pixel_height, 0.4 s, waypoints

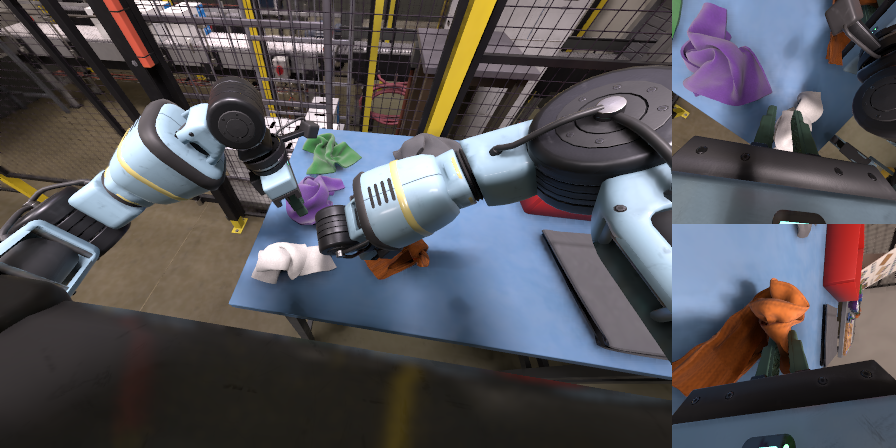R 167 433 267, 80 55 26, 52 -84 17, 13. L -76 358 304, 27 96 5, 33 -4 -94, 22. Base. Head 8 54. Camera 501, 0 81 58, 100 0 0

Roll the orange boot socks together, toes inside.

R406240064500499500495 L299204142 E499500
